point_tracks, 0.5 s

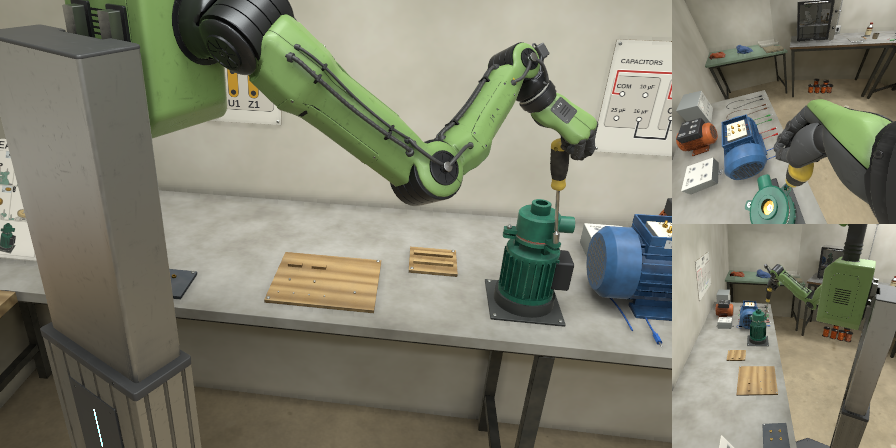R 457 -141 1125, 33 52 79, 71 41 -57, 0, tips 16 44 124, 23 52 125, 6 50 125, -10 42 61. Base. Camera 767, 2 -89 -46
0: (573.7, 106.5, 1.031)
1: (569.6, 147.3, 1.131)
2: (579.5, 150.9, 1.119)
3: (0.016, 0.044, 0.124)
4: (0.023, 0.052, 0.125)
5: (0.006, 0.050, 0.125)
6: (-0.010, 0.042, 0.061)
base: (0.000, 0.000, 0.000)

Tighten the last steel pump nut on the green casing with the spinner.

0: (571.3, 109.4, 1.031)
1: (569.4, 147.2, 1.132)
2: (579.2, 150.8, 1.121)
3: (0.016, 0.054, 0.119)
4: (0.023, 0.048, 0.124)
5: (0.006, 0.045, 0.123)
6: (-0.010, 0.044, 0.057)
